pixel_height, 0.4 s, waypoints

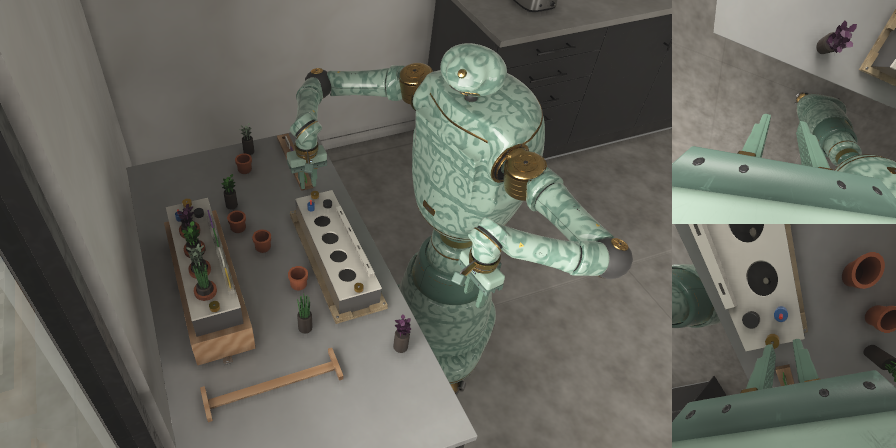R -84 1272 1388, 0 100 0, -94 0 -33, 26. L 339 1196 902, 1 100 0, -46 0 89, 38. Base. Camera 1438, 0 72 69, 100 0 0

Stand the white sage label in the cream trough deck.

R297152149500500499499 L474294242500500500500 B500500500
